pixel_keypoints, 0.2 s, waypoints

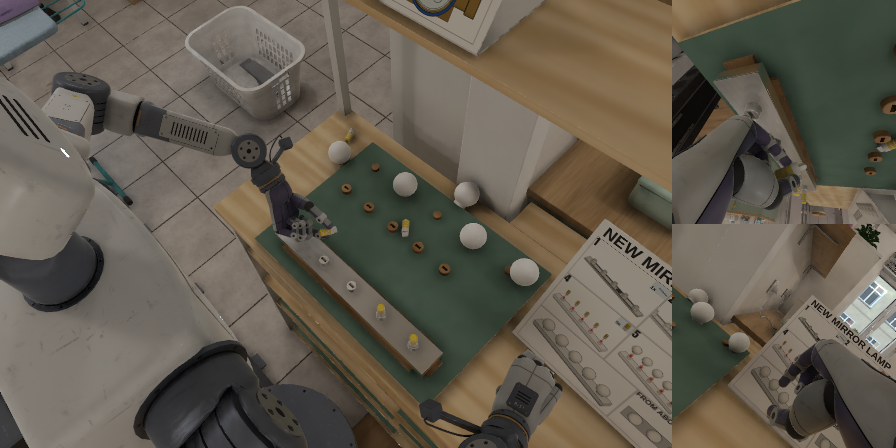R 305 245 854, 38 11 92, 45 -89 -8, 13, tips 15 27 124, 15 67 126, 6 44 74, -10 40 66, -21 39 59. L -24 12 1077, 85 47 -22, 23 -72 -66, 3, tips 17 -34 124, 16 -60 125, 7 -44 66, -10 -42 59, -21 -40 53. Base. Camera 1022, -12 -51 -85

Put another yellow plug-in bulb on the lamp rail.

R680740500678735501689705500t500500500i500500500m500500500r500500500l499500500 L431472494483500504481511498t501495499i501506498m500500499r500501500l501501501 B500500500
